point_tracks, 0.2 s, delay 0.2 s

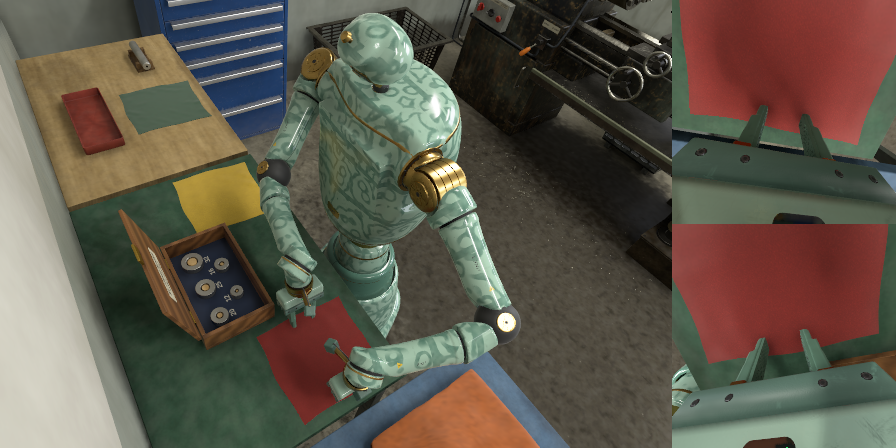R -89 247 1163, 0 74 67, -84 37 -41, 45. L 22 391 1059, -19 50 85, 84 -36 40, 45. Base. Camera 1077, 10 -63 -77
0: (298.6, 287.1, 1.083)
1: (311.9, 310.9, 1.176)
2: (290.5, 322.1, 1.150)
10: (355.5, 375.1, 0.958)
11: (355.4, 378.4, 1.072)
12: (332.9, 392.2, 1.046)
base: (0.000, 0.000, 0.000)

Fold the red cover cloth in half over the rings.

0: (297.9, 288.8, 1.088)
1: (311.2, 312.3, 1.181)
2: (289.9, 323.5, 1.155)
10: (355.1, 375.9, 0.964)
11: (355.0, 379.1, 1.078)
12: (332.6, 392.8, 1.052)
